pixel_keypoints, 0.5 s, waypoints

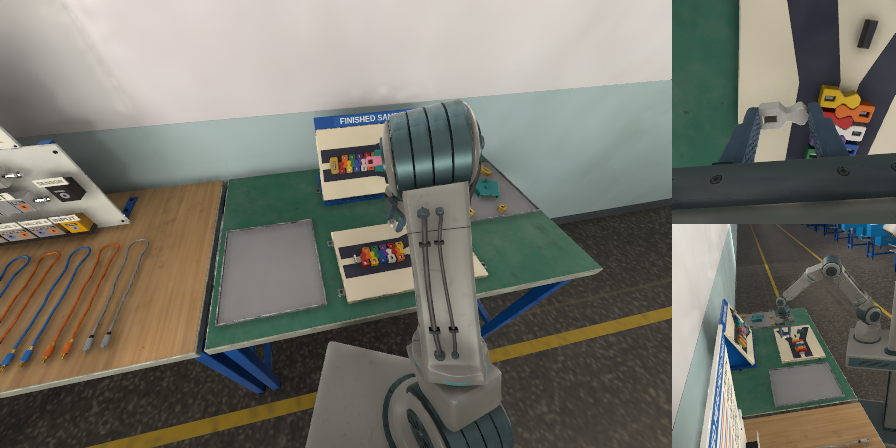R 190 -4 786, -1 66 75, 41 69 -60, 43. Base. Head 12 49. Camera 669, 0 -66 -75

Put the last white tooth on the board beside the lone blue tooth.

R610456522592489514604505525 B500500500
